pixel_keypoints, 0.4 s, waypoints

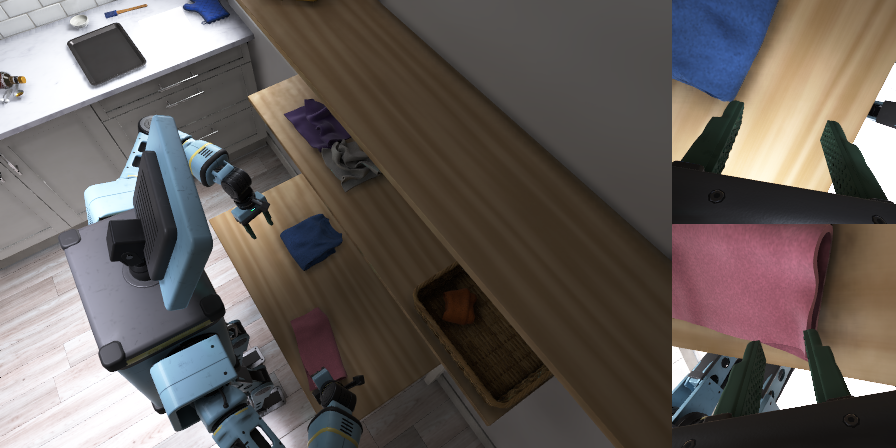R -44 477 1321, -25 10 96, 53 85 5, 33. L -254 15 1478, 25 68 69, -70 62 -36, 64. Base. Camera 2236, -1 -50 -87

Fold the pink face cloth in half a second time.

R494743481479722482491740482 L420496474424541479440521477 B500499500
